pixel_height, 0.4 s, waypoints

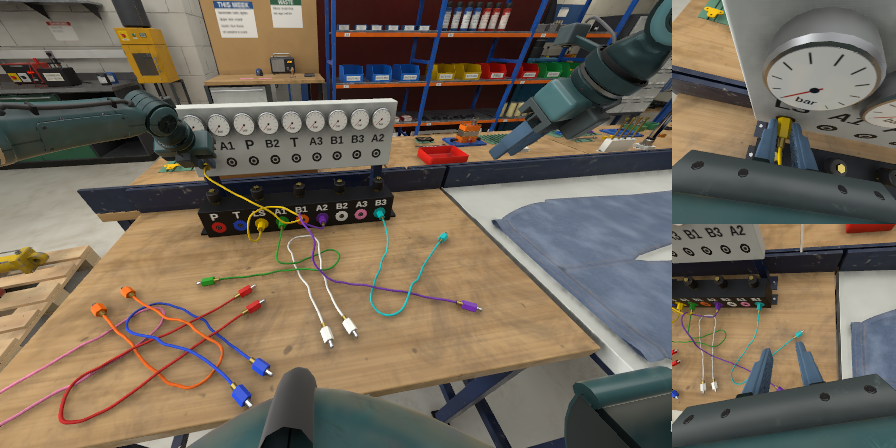R 305 147 395, -20 85 49, 92 -1 39, 32. L -350 253 572, -10 74 66, 99 0 15, 18. Base. Camera 451, 0 63 78, 100 0 0

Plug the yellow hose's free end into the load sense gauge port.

R503149301499500500500 L206163196503500500482 B501500499
